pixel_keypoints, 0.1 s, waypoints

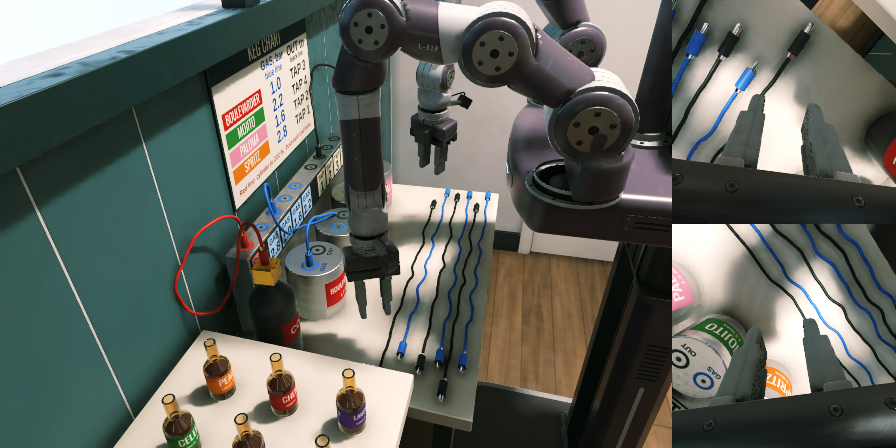R 225 -139 1137, 10 75 66, 66 44 -60, 34. L 72 156 902, 10 93 36, -99 14 -9, 34. Base. Camera 740, -7 -84 -54

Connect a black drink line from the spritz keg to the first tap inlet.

R605374558604420562623428566 L541545528528641502557639494 B500500500
